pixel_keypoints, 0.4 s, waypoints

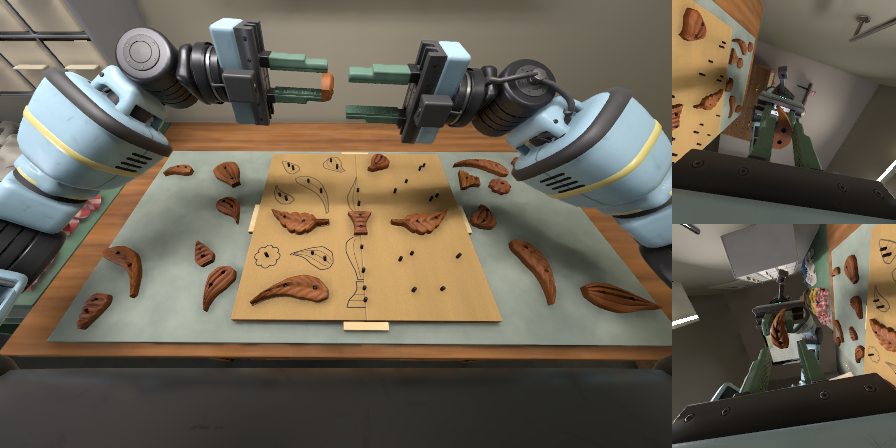R 26 -172 298, -100 -3 -3, -4 56 82, 36. L -23 -196 307, 100 4 3, 5 -64 -77, 24. Base. Head 0 55. Camera 383, 0 -57 -82

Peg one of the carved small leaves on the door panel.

R606308491519267491515334492 L396280502483261505483309492 B500500500
